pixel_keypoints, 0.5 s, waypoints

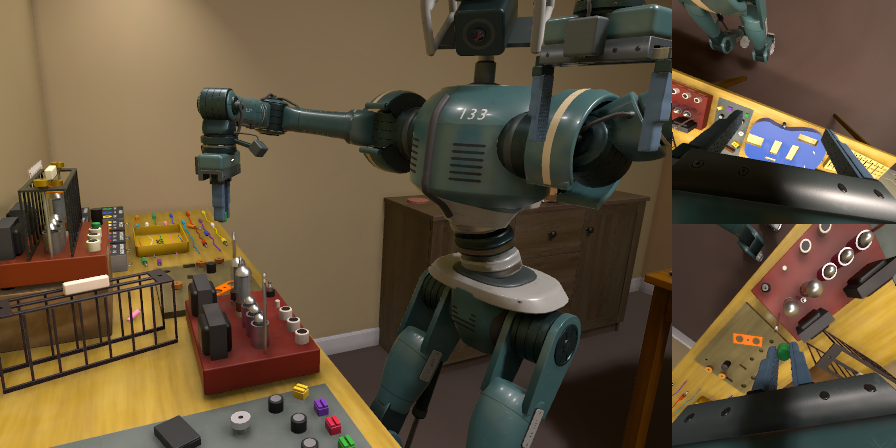R -226 -21 940, -3 97 25, -11 25 -96, 17. L 272 -96 511, -3 97 25, 56 22 -80, 110. Base. Camera 437, 2 -97 -25

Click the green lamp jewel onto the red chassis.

R431437479433527471431531487 L768187500 B500500500
